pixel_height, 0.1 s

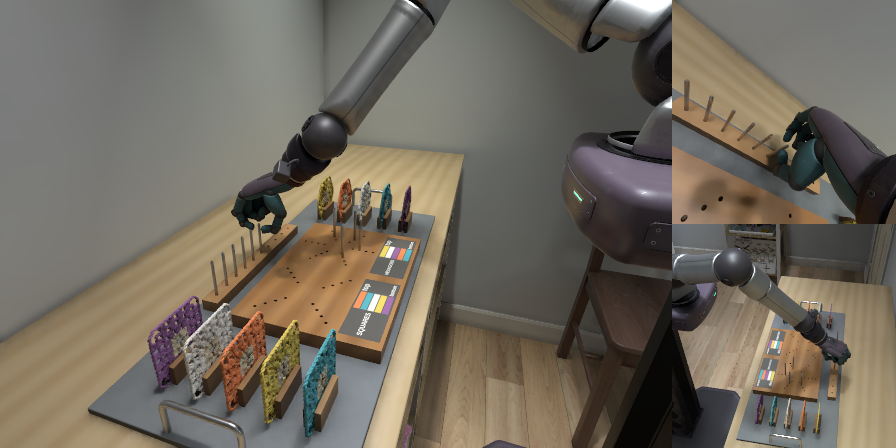R -149 348 695, -9 100 3, -94 -10 33, 5, tips 18 32 106, 18 62 108, 6 44 74, -10 40 66, -21 39 60. Base. Camera 421, 0 43 90, 100 0 0

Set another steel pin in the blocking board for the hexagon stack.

R258231074500500500495t500504500i500495500m500500500r500500500l499500500 B500500500
